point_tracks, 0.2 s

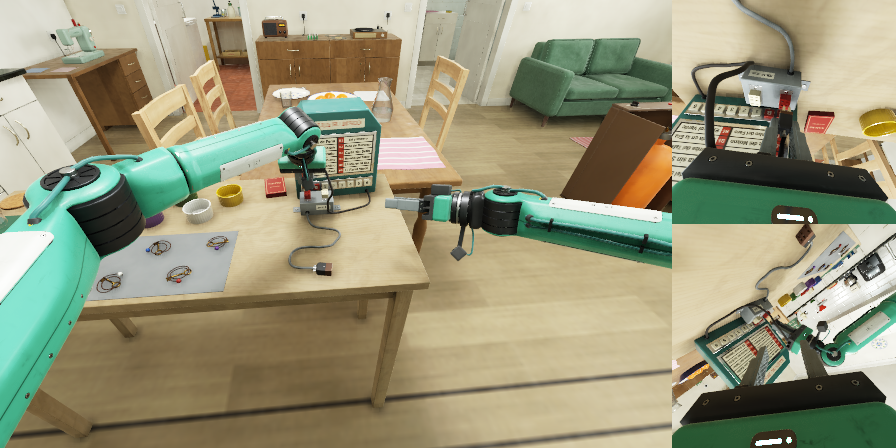R 131 -47 653, -87 -12 48, -49 13 -86, 47. L -84 -122 802, -3 34 94, -100 3 -4, 17. Camera 523, 0 -77 -64
0: (451.6, 206.7, 0.596)
1: (398.8, 200.7, 0.682)
2: (389.1, 202.6, 0.624)
10: (300.7, 153.6, 0.689)
11: (297.4, 178.3, 0.801)
12: (311.0, 178.1, 0.802)

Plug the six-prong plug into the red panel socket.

0: (451.5, 206.7, 0.596)
1: (398.8, 200.7, 0.682)
2: (389.1, 202.6, 0.624)
10: (302.8, 155.4, 0.693)
11: (301.5, 178.5, 0.807)
12: (308.9, 178.2, 0.808)
